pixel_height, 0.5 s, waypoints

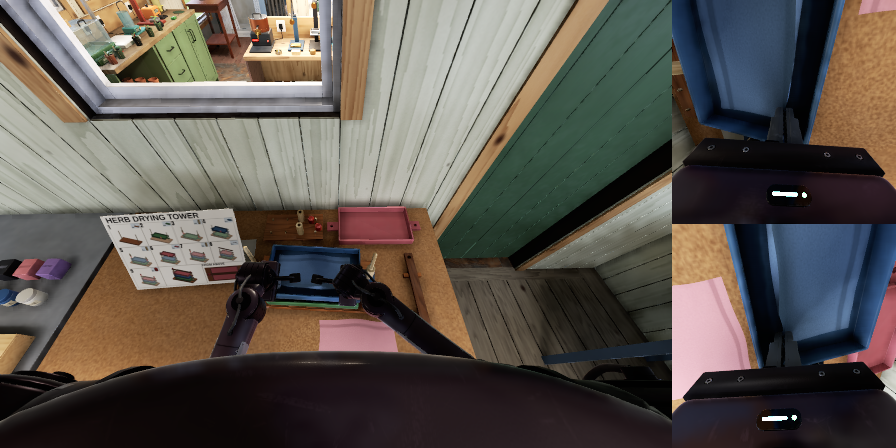R 38 721 255, 1 97 26, 5 -26 96, 2. L -193 721 267, 1 97 26, -5 26 -96, 2. Base. Head 0 54. Camera 843, 0 81 58, 100 0 0

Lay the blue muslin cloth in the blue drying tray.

R346287122500500500514 L276283122500500500514 B500500500
